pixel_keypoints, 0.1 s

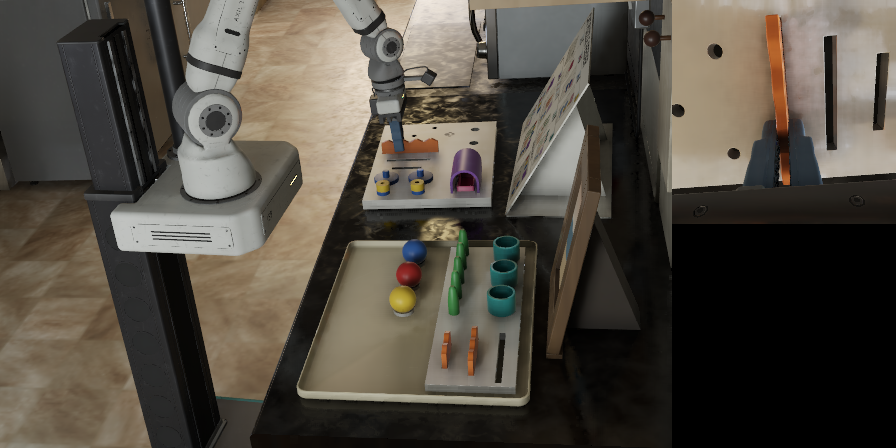R 135 -170 2149, 19 87 46, -16 49 -86, 7. Base. Camera 939, -11 -87 -48

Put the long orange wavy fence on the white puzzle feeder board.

R553301500563374503561386497
